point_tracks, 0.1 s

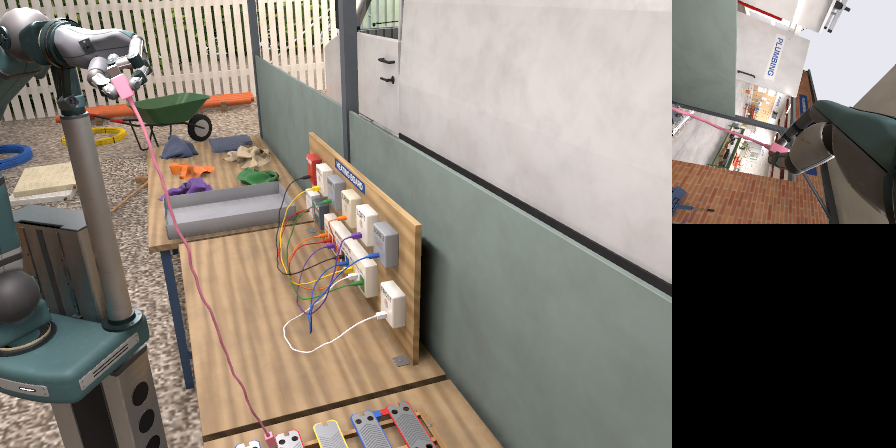R -263 -172 680, 37 66 -66, 91 -40 11, 4, tips 16 32 125, 16 59 125, 6 45 63. Base. Camera 964, -4 -91 -40
0: (113.5, 42.0, 0.759)
1: (113.9, 88.1, 0.679)
2: (132.6, 80.9, 0.681)
3: (0.016, 0.032, 0.125)
4: (0.016, 0.059, 0.125)
5: (0.006, 0.045, 0.063)
base: (0.000, 0.000, 0.000)

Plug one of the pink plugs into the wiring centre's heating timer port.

0: (113.8, 42.1, 0.760)
1: (115.7, 87.6, 0.680)
2: (131.1, 81.6, 0.682)
3: (0.017, 0.041, 0.122)
4: (0.017, 0.052, 0.123)
base: (-0.016, 0.000, -0.033)
